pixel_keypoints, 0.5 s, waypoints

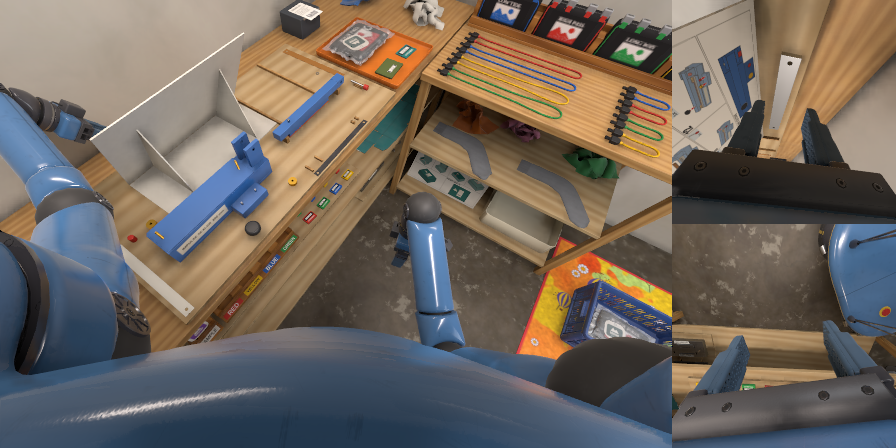R 188 71 814, 0 46 89, -36 83 -43, 86. L -589 -229 740, 31 3 95, -80 -53 28, 44. Base. Camera 1471, 0 -46 -89

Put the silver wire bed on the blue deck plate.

R573508500 L242367582286379570301396569 B500500500
